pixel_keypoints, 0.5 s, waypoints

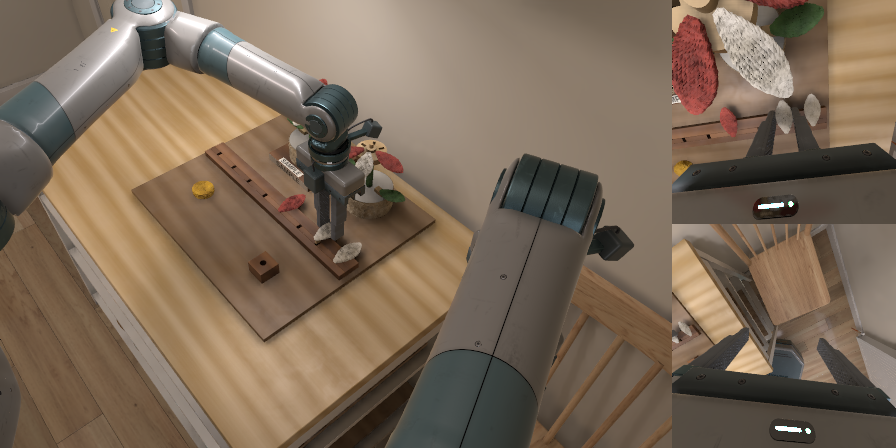R 161 161 643, 0 67 74, 8 74 -67, 128. L -10 4 1088, 0 67 74, 65 56 -51, 30. Base. Camera 862, 0 -67 -74

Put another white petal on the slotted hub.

R667624500628632500662814500 L490361417497453424484432423 B500500500
